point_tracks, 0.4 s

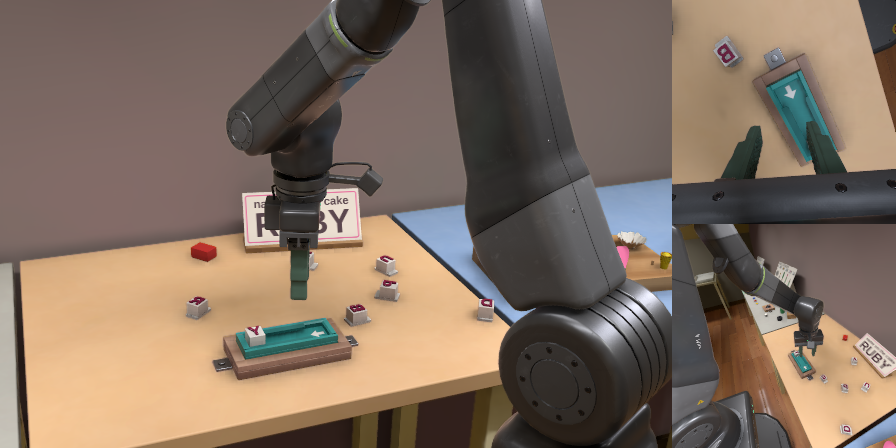R -47 74 1049, -3 92 40, -1 40 -92, 44. Base. Camera 587, 3 -92 -40
0: (300.2, 194.2, 1.001)
1: (300.2, 268.5, 1.078)
2: (297.7, 291.1, 1.020)
base: (0.000, 0.000, 0.000)

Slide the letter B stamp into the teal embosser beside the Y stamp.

0: (349.1, 200.7, 1.058)
1: (353.2, 271.4, 1.134)
2: (338.9, 291.6, 1.078)
